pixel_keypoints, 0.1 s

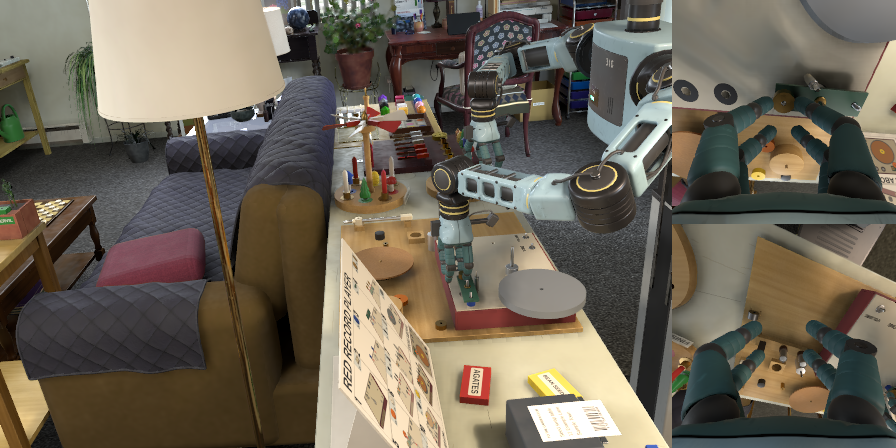R 384 -144 1641, 10 90 42, 33 37 -87, 45, tips 18 -30 131, 19 31 131, -19 30 131, -19 -31 131. L 255 102 1343, 9 90 42, 6 41 -91, 20, tips 19 18 131, 19 -19 131, -19 -16 131, -19 16 131. Base. Camera 772, -10 -90 -42

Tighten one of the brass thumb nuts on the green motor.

R645350500640412498651421502t500500500i500500500m500500500r500500500 L617496498621576504615569492t500493497i500511496m500509496r500491496 B500500500
